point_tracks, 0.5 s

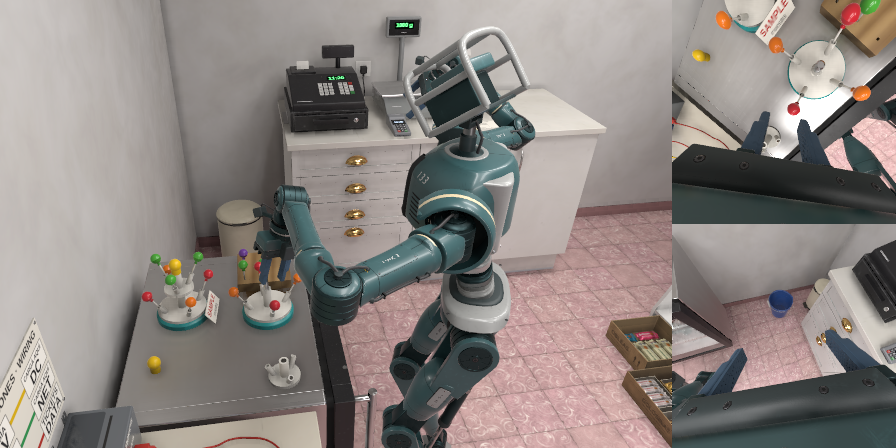R 248 -407 1795, -63 52 58, 1 -74 67, 110. L -150 125 1246, -25 85 46, 79 -9 61, 40. Base. Camera 943, 1 -85 -53
0: (434.0, 79.5, 1.726)
1: (409.4, 114.7, 1.751)
2: (406.3, 92.3, 1.839)
10: (282.0, 232.8, 1.191)
11: (282.3, 273.8, 1.264)
12: (260.5, 277.7, 1.228)
base: (0.000, 0.000, 0.000)

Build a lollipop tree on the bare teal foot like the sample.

0: (434.0, 79.5, 1.725)
1: (409.4, 114.7, 1.751)
2: (406.3, 92.3, 1.838)
10: (289.6, 257.7, 1.150)
11: (284.6, 294.1, 1.232)
12: (268.6, 304.6, 1.184)
